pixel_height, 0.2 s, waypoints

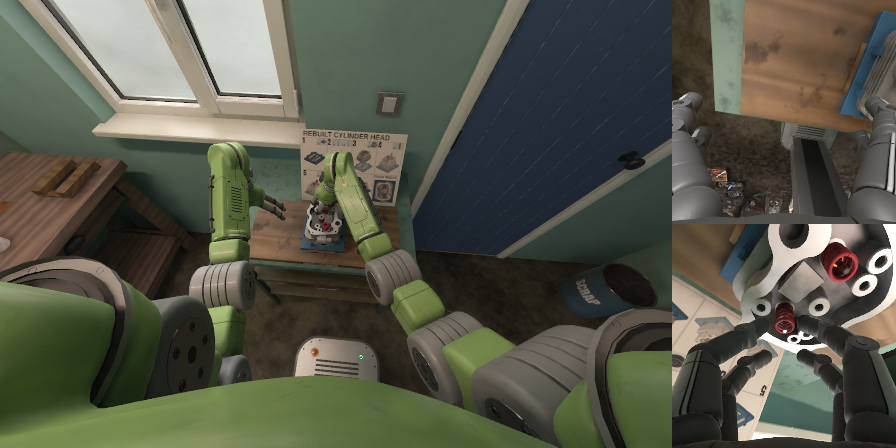R -40 665 502, -20 95 24, -77 0 -64, 26, tips 18 -21 147, 18 21 147, -18 21 146, -18 -21 146. L -264 635 430, -1 100 3, 100 1 7, 126, tips 19 83 142, 18 -82 141, -18 -82 142, -18 82 142. Base. Head 5 58. Camera 816, 0 85 53, 100 0 0

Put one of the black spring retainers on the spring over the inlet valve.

R327206153500500500501t500500500i500500500m500499500r500500500 L258214181500500500500t500499501i500500500m500499499r500500500 B500500500 E500500
